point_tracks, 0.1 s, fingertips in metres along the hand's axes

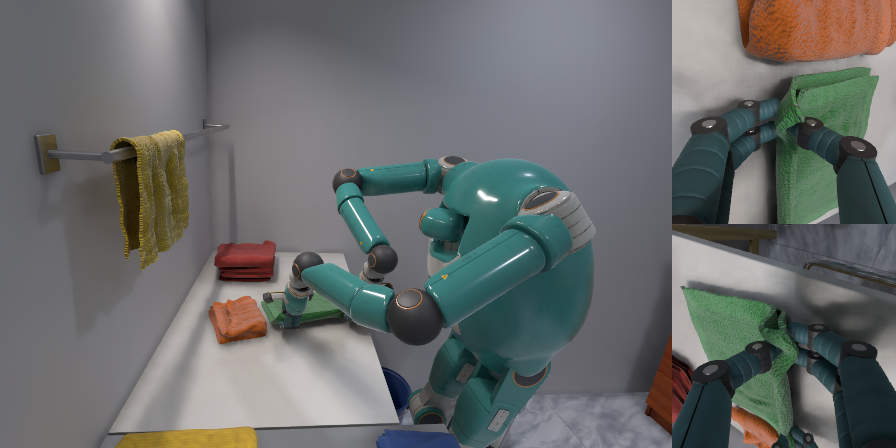R 40 251 1060, -33 70 64, 25 71 -65, 0, tips 0 -7 143, 12 9 145, -12 9 146. L -136 257 999, -31 68 67, -23 -73 64, 0, tips 0 8 144, 12 -9 145, -12 -9 146. Base. Camera 1356, 6 -96 -29
0: (364.6, 285.8, 0.984)
1: (347.9, 307.6, 1.067)
2: (349.8, 313.7, 1.054)
3 thumb: (0.000, -0.007, 0.143)
4 index: (0.012, 0.009, 0.145)
5 middle: (-0.012, 0.009, 0.146)
10: (295.3, 293.8, 0.919)
11: (284.0, 314.9, 1.005)
12: (285.1, 321.7, 0.992)
13 thumb: (0.000, 0.008, 0.144)
14 index: (0.012, -0.009, 0.145)
15 middle: (-0.012, -0.009, 0.146)
base: (0.000, 0.000, 0.000)

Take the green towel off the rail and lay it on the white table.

0: (364.5, 285.7, 0.985)
1: (347.8, 307.5, 1.067)
2: (349.7, 313.6, 1.054)
3 thumb: (0.000, 0.008, 0.135)
4 index: (0.012, -0.002, 0.140)
5 middle: (-0.012, -0.004, 0.140)
10: (295.2, 293.7, 0.919)
11: (283.9, 314.9, 1.006)
12: (285.0, 321.6, 0.993)
13 thumb: (0.000, -0.007, 0.136)
14 index: (0.012, 0.002, 0.140)
15 middle: (-0.012, 0.004, 0.140)
